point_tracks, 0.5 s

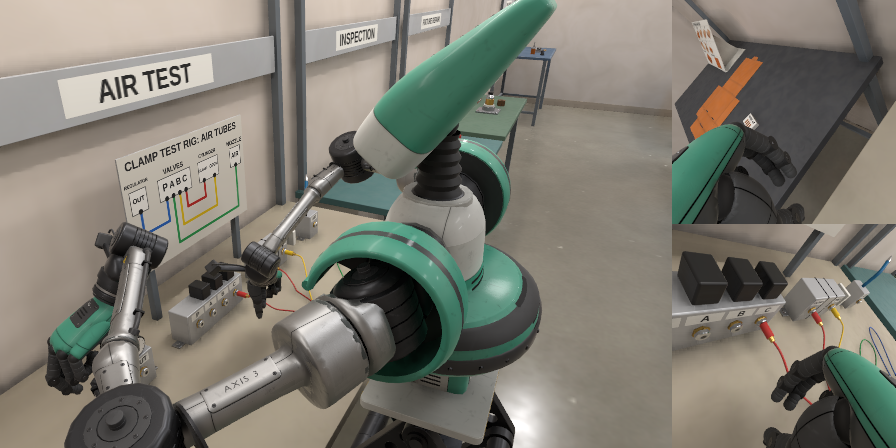R -184 202 1201, -1 90 44, -12 -44 89, 24, tips 15 27 124, 24 66 126, 6 66 125, -10 40 66, -21 39 59. L -376 231 758, -1 90 44, 74 -29 61, 24, tips 15 -27 124, 24 -66 125, 6 -66 125, -10 -41 66, -21 -39 60. Base. Camera 798, 1 -90 -44
0: (255.7, 264.0, 1.149)
1: (258.3, 312.5, 1.182)
2: (258.6, 301.7, 1.221)
3: (0.015, 0.027, 0.124)
4: (0.024, 0.066, 0.126)
5: (0.006, 0.066, 0.125)
6: (-0.010, 0.040, 0.066)
7: (-0.021, 0.039, 0.059)
10: (70.0, 310.4, 0.706)
11: (102.2, 368.7, 0.772)
12: (71.9, 382.4, 0.745)
13: (0.015, -0.027, 0.124)
14: (0.024, -0.066, 0.125)
15: (0.006, -0.066, 0.125)
16: (-0.010, -0.041, 0.066)
17: (-0.021, -0.039, 0.060)
base: (0.000, 0.000, 0.000)

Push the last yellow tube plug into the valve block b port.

0: (225.7, 303.1, 1.035)
1: (232.2, 355.4, 1.068)
2: (227.9, 342.7, 1.105)
4: (0.024, 0.066, 0.125)
6: (-0.010, 0.041, 0.066)
10: (69.8, 310.4, 0.706)
11: (102.3, 368.6, 0.772)
12: (71.7, 382.4, 0.745)
13: (0.015, -0.026, 0.125)
14: (0.024, -0.067, 0.125)
